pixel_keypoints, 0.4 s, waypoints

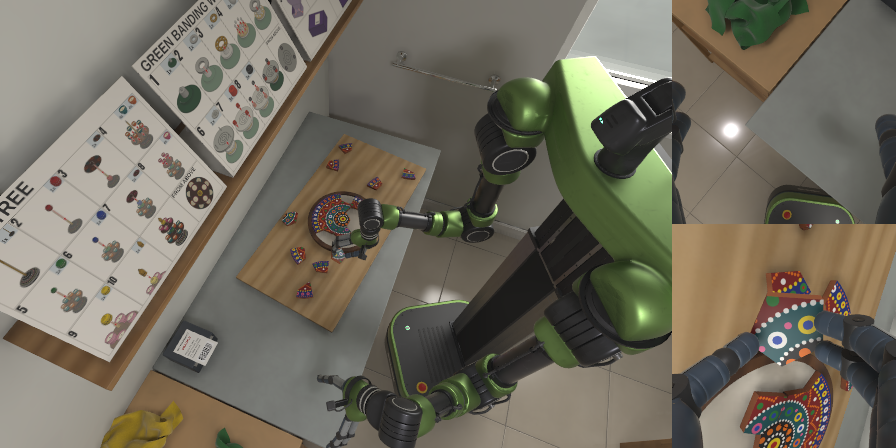R 22 99 1399, -61 45 65, -79 -38 -48, 38, tips 0 -26 145, 12 29 147, -12 29 147. L -18 439 952, -56 53 64, -22 -84 50, 126, tips 0 75 145, 12 -74 147, -12 -74 147. Base. Camera 1357, 0 -51 -86

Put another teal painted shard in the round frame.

R531500517514517522505520522t500510497i500491498m500491498 L522757500485729500498828500 B500500500
